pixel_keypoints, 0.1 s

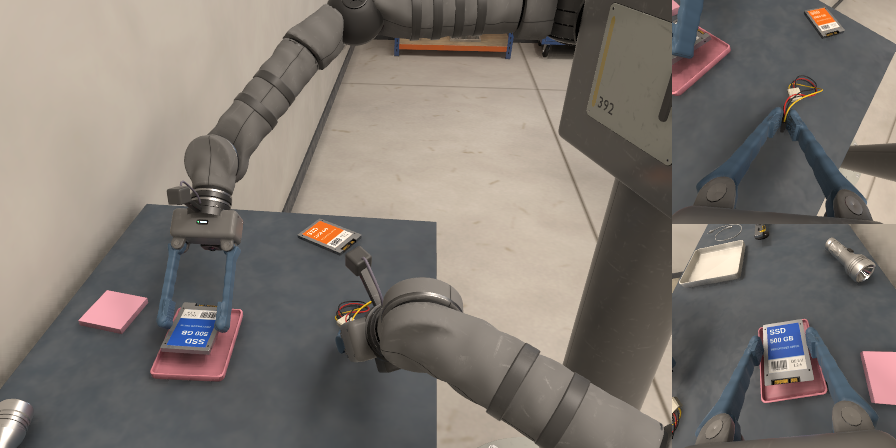R -205 137 836, -7 95 -31, -99 -4 11, 68. L 25 162 824, -25 24 94, 93 -20 30, 5. Camera 627, -2 -83 -55

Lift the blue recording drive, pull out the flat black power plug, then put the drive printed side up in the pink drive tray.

R367523499385644505332642500 L544668505522671504510677506
